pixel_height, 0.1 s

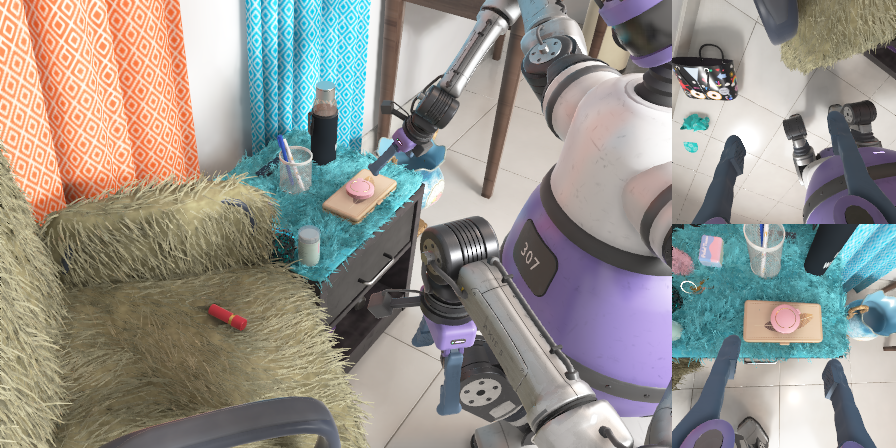R 162 879 1356, -34 86 37, 73 -1 69, 100. L 160 725 612, 0 100 0, -19 0 98, 100. Camera 1054, 2 62 78, 100 -4 0

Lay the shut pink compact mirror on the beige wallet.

done
